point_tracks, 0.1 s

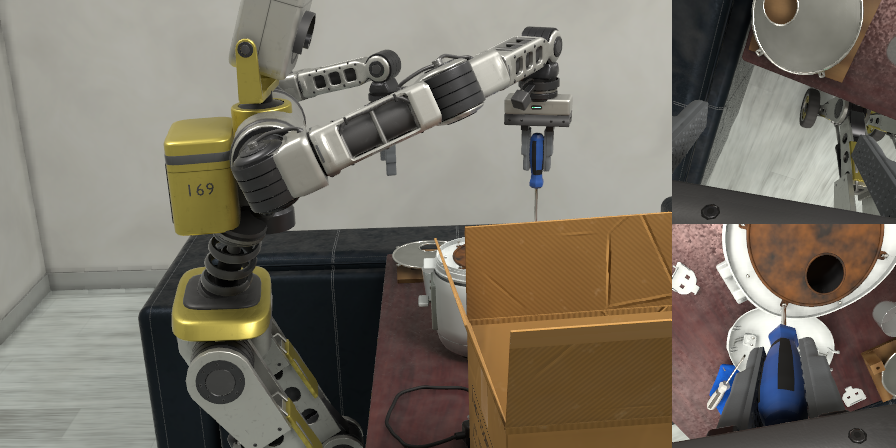R 356 -108 1717, 5 94 34, -95 -7 31, 24. L 113 -134 2094, 7 94 33, 6 33 -94, 110. Base. Camera 817, -7 -94 -33
0: (537.6, 95.6, 1.676)
1: (548.6, 162.8, 1.710)
2: (523.4, 161.6, 1.724)
10: (384.4, 106.6, 2.054)
11: (390.6, 169.4, 2.033)
12: (384.0, 153.3, 2.155)
base: (0.000, 0.000, 0.000)

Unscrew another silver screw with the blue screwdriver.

0: (537.5, 95.5, 1.677)
1: (540.4, 163.1, 1.711)
2: (531.0, 161.1, 1.725)
10: (384.3, 106.7, 2.054)
11: (390.5, 169.5, 2.033)
12: (384.0, 153.3, 2.155)
